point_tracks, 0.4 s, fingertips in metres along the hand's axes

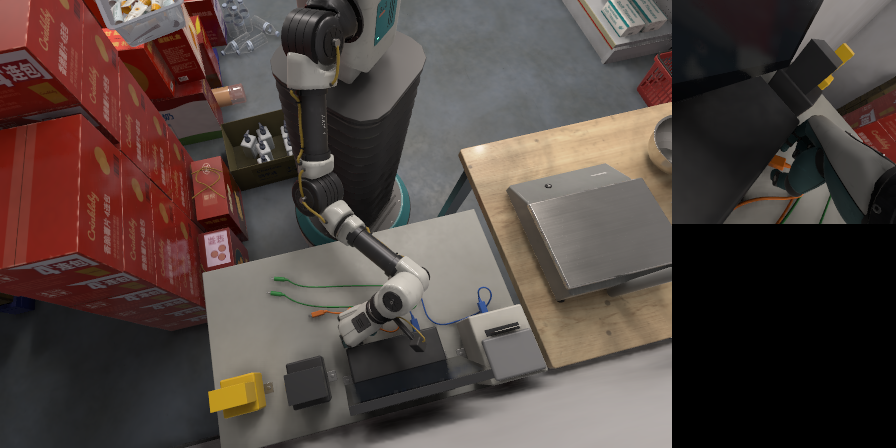R 53 276 923, 2 36 93, -87 47 -16, 18, tips 15 24 124, 15 69 126, 6 44 75, -10 41 66, -22 39 59. Base. Camera 1844, -3 -37 -93
0: (358.2, 329.9, 0.811)
1: (363.0, 330.7, 0.926)
2: (349.9, 338.7, 0.920)
3 thumb: (0.015, 0.024, 0.124)
4 index: (0.015, 0.069, 0.126)
5 middle: (0.006, 0.044, 0.075)
6 ring: (-0.010, 0.041, 0.066)
7 little: (-0.022, 0.039, 0.059)
base: (0.000, 0.000, 0.000)

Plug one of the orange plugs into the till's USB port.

0: (356.6, 327.1, 0.821)
1: (361.6, 328.3, 0.936)
2: (348.6, 336.2, 0.930)
7 little: (-0.021, 0.039, 0.059)
